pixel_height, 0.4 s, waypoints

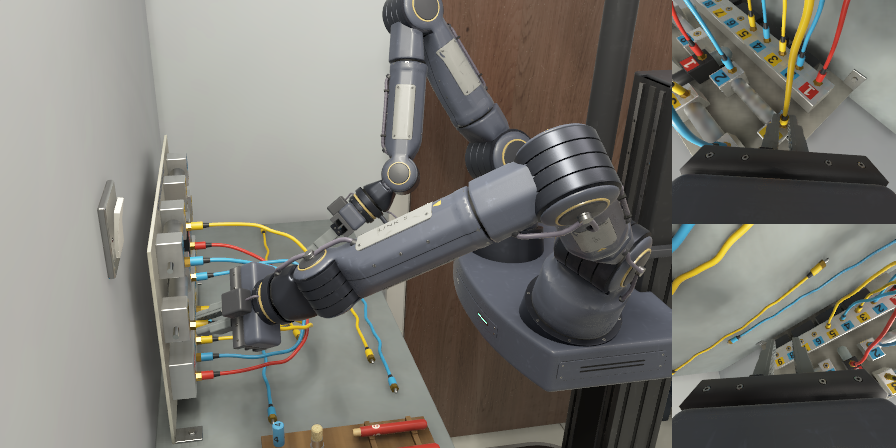R -47 609 1184, -76 63 -17, -10 -37 -93, 23. L -186 546 840, -79 50 36, 10 68 -72, 11. Base. Camera 727, 0 42 91, 100 0 0

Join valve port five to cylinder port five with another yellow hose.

R311250118500500500500 L205321181500499500512 B500500500
